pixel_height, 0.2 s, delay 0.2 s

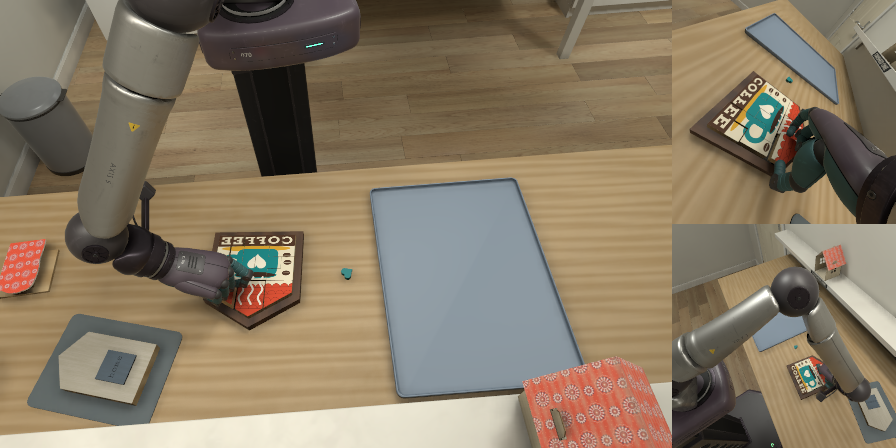R -229 716 351, 1 100 3, 100 -1 0, 26, tips 16 19 107, 16 75 108, 6 45 62, -10 43 56, -22 42 51. Base. Camera 750, -3 83 55, 100 4 0

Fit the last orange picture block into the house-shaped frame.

R223288023500500500485t499507497i501492497m500499501r500499501l500500500 B500500500
